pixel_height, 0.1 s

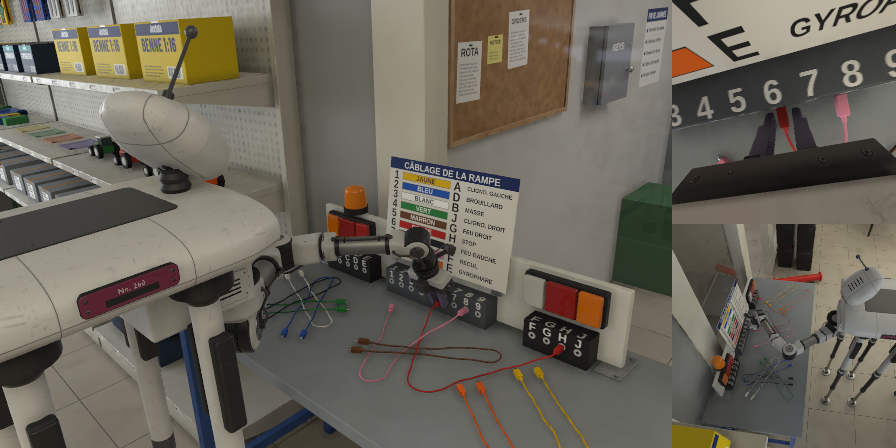R 239 752 1367, 30 91 29, 68 1 -74, 23. Base. Camera 800, -2 35 94, 100 6 0

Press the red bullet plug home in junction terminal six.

R438300048500500500501 B500500500
